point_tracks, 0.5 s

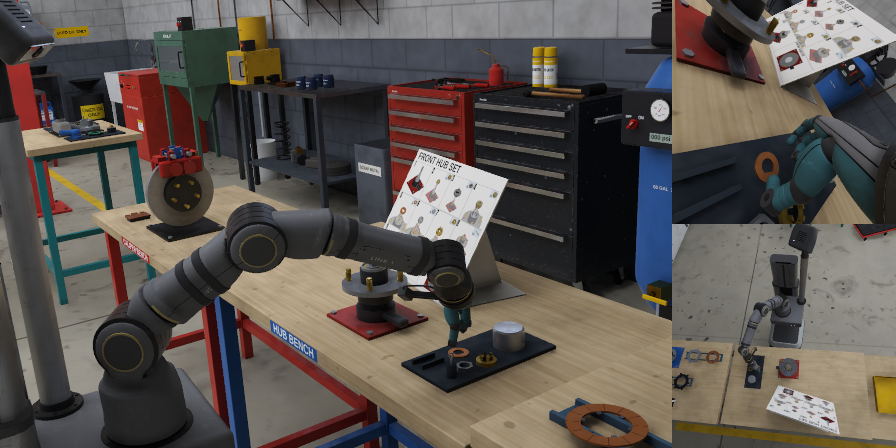R 224 212 1386, 8 96 28, 40 -29 87, 31, tips 13 10 91, 13 69 92, 5 37 62. Base. Camera 639, -7 -96 -28
0: (455.5, 277.7, 1.353)
1: (453.9, 345.2, 1.364)
2: (461.1, 333.6, 1.408)
3: (0.013, 0.010, 0.091)
4: (0.013, 0.069, 0.092)
5: (0.005, 0.037, 0.062)
base: (0.000, 0.000, 0.000)

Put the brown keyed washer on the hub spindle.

0: (455.7, 283.9, 1.356)
1: (454.0, 351.2, 1.368)
2: (461.3, 339.3, 1.412)
3: (0.013, 0.009, 0.091)
4: (0.013, 0.070, 0.092)
5: (0.005, 0.036, 0.062)
